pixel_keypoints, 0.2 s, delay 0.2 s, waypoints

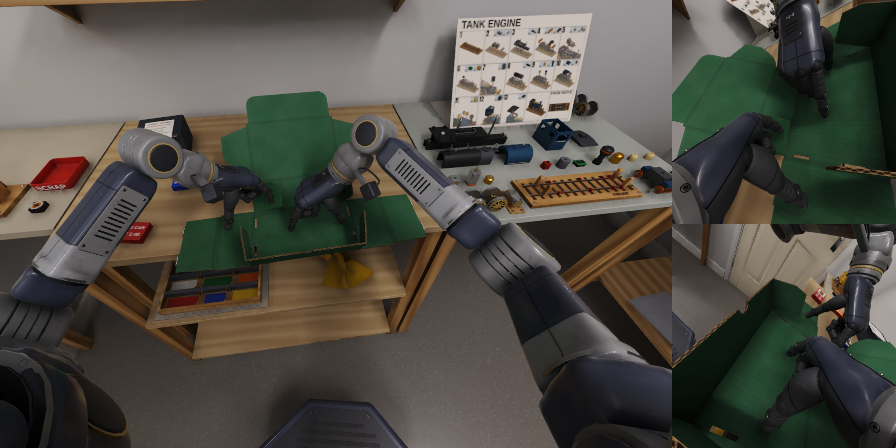R -45 0 627, -2 65 76, -99 11 -12, 73, tips 14 -14 120, 16 104 124, 6 43 75, -10 40 66, -21 39 60. L -193 -30 626, 0 65 76, -68 56 -48, 69, tips 15 13 123, 18 -100 125, 7 -44 74, -10 -40 66, -21 -39 59. Base. Camera 1313, 0 -64 -77

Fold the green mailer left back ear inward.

R477445520497499514464505521t499506502i497487503m500500500l500500500 L388399483386482483422449488t500500500i498502501m500500500r500501499l500500499 B500500500
